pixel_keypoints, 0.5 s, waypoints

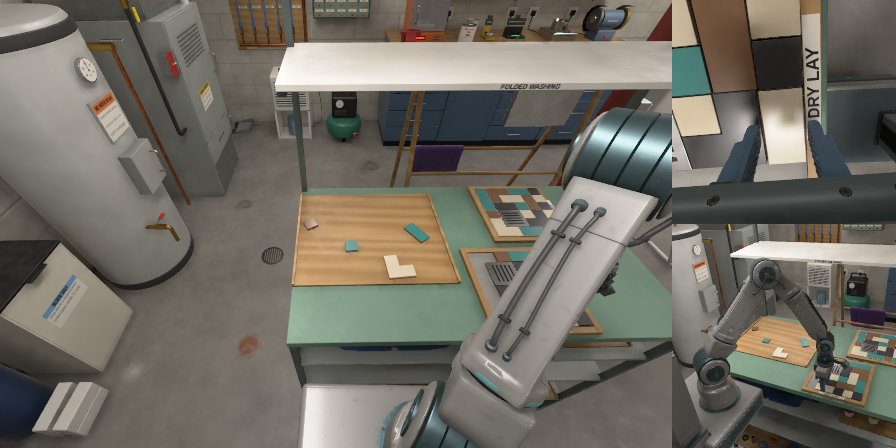R 488 231 724, 0 69 72, 2 72 -69, 43. Base. Camera 717, 0 -69 -72

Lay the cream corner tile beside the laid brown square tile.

R707579486667590510696650465 B500500500
